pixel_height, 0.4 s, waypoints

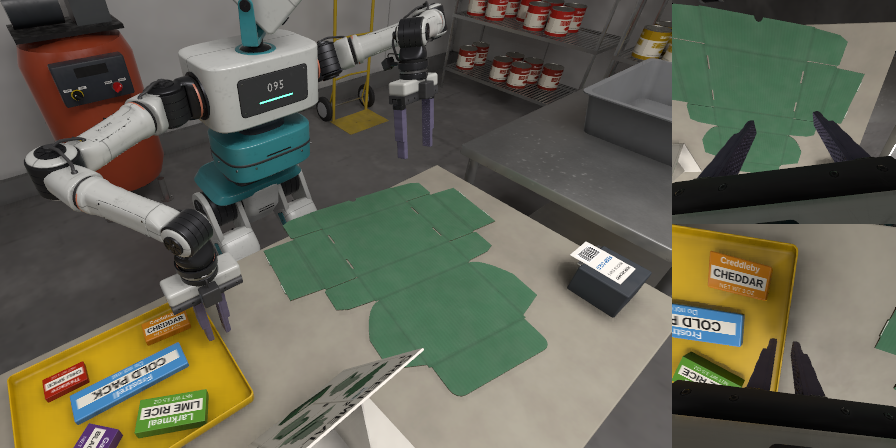R -230 686 475, 0 100 0, 81 0 58, 24. L 203 503 883, 13 97 -21, 71 6 70, 92. Base. Camera 734, 1 65 76, 100 -1 0

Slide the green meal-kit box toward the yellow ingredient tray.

R244292088502516495495 L416166181501489514469 B499500500
